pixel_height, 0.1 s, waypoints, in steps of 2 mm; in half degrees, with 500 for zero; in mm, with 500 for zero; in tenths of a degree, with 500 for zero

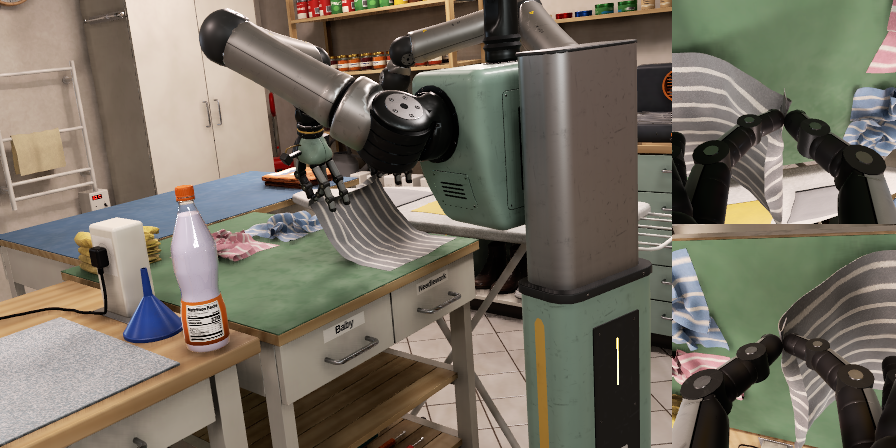R 75 320 1835, -27 96 6, 72 24 -66, 0, tips 0 -10 145, 23 84 142, 0 7 147, -23 84 142. L -88 325 1652, -8 96 26, -71 -23 67, 0, tips 0 9 146, 23 -84 141, 0 -8 148, -23 -84 142. Base. Camera 1347, -2 24 97, 99 10 0

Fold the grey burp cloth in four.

R366173508500500500500t500506498i500500500m500490496r500500500 L301195506500500500500t500493497i500500500m500511495r500500500 B500500500
